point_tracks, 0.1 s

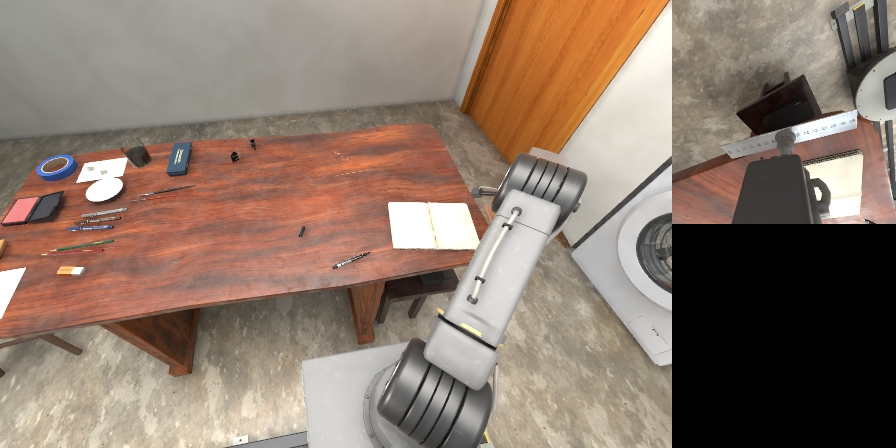R 481 2 899, 0 62 78, -11 78 -62, 0. Base. Head -10 52. Camera 1432, 0 -62 -78
0: (512.7, 196.1, 0.805)
1: (493.5, 221.1, 0.905)
2: (494.9, 226.3, 0.892)
base: (0.000, 0.000, 0.000)
head: (-0.167, 0.899)

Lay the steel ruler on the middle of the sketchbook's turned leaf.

0: (512.4, 196.1, 0.805)
1: (491.8, 216.1, 0.917)
2: (496.1, 231.6, 0.880)
